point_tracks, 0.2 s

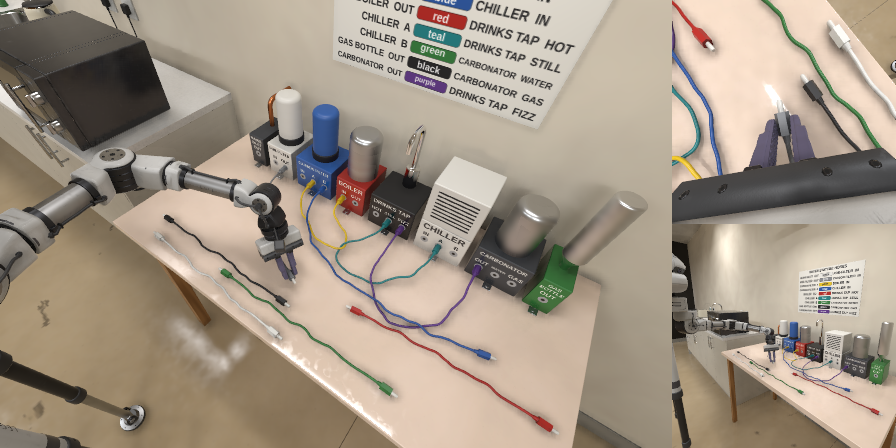R -128 132 898, 20 86 46, -85 39 -35, 18. Base. Camera 829, 3 -65 -76
0: (276.0, 234.1, 0.842)
1: (294.5, 268.2, 0.905)
2: (282.1, 274.2, 0.891)
base: (0.000, 0.000, 0.000)

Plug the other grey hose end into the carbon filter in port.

0: (271.9, 216.6, 0.827)
1: (290.5, 252.1, 0.890)
2: (284.4, 256.0, 0.881)
